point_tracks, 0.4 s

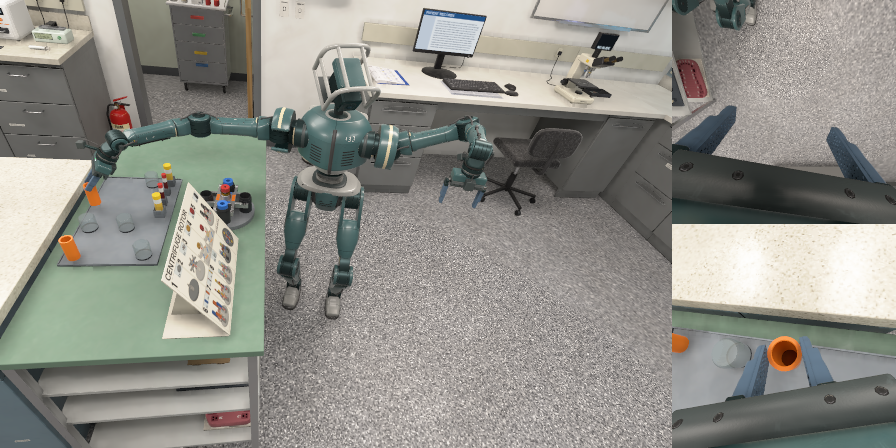R -911 -147 1375, -65 71 26, -45 -64 62, 38. L 434 -80 1326, -13 75 65, 99 16 2, 110. Base. Camera 1034, 13 -75 -65
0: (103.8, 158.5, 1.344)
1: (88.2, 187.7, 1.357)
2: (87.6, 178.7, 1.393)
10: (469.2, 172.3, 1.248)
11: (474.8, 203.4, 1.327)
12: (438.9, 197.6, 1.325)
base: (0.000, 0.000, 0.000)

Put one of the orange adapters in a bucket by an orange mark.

0: (124.5, 149.4, 1.350)
1: (112.0, 180.3, 1.359)
2: (107.1, 173.7, 1.383)
10: (469.3, 172.1, 1.248)
11: (474.9, 203.2, 1.328)
12: (439.0, 197.4, 1.325)
